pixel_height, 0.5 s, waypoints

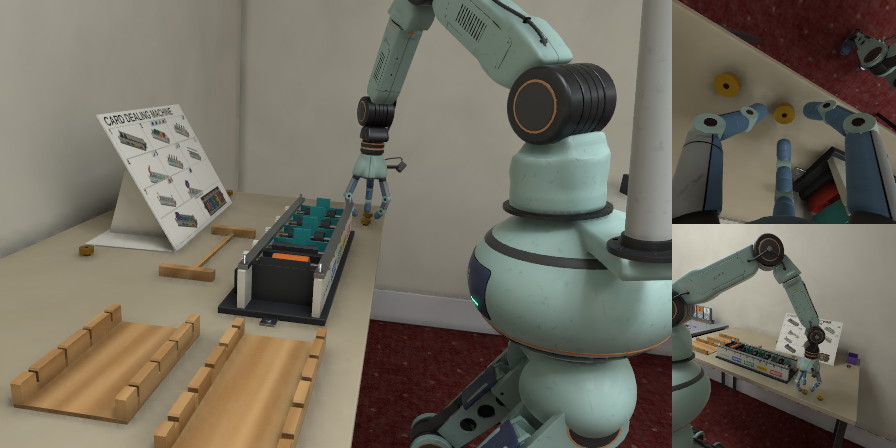R 103 329 1276, 0 100 0, -13 0 -99, 46, tips 0 -29 147, 28 16 147, -28 16 146. Base. Camera 368, 2 28 96, 100 -7 0

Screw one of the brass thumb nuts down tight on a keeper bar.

R365218018500500500499t500498500i499499500m501499500 B500500500
